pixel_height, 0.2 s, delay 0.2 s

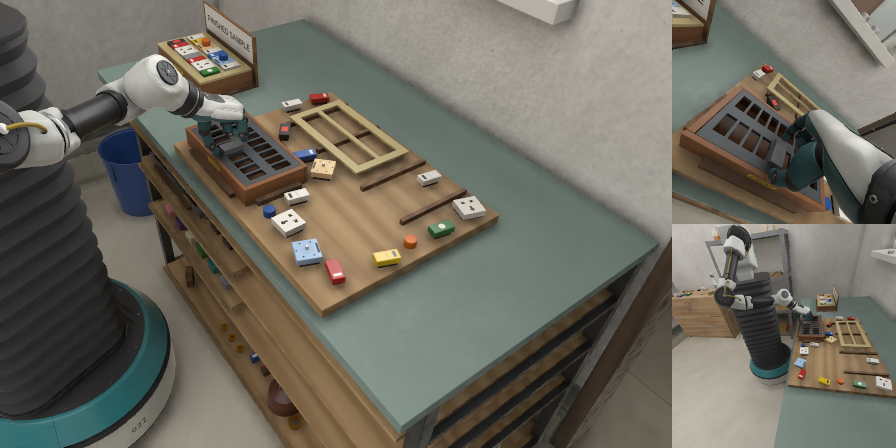R -186 656 957, 13 99 8, 80 -15 58, 32, tips 15 15 124, 15 79 125, 6 44 66, -10 42 58, -22 41 53. Base. Camera 743, 3 67 74, 100 -4 0

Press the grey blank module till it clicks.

R218139101493500510499t500500500i500501500m500500507r500498505l500499505 B500500500
